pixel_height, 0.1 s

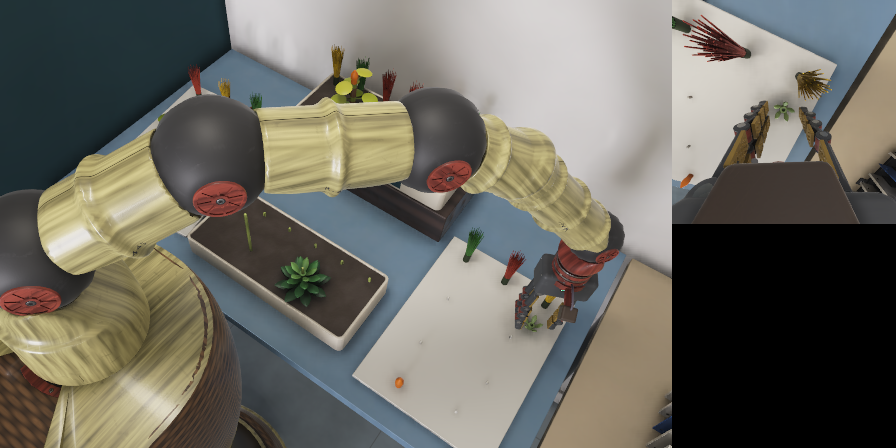R 417 1001 496, 0 100 -1, 98 0 -20, 49. Base. Camera 1053, 3 82 58, 100 -3 0

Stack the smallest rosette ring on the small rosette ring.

R535318045500500500500
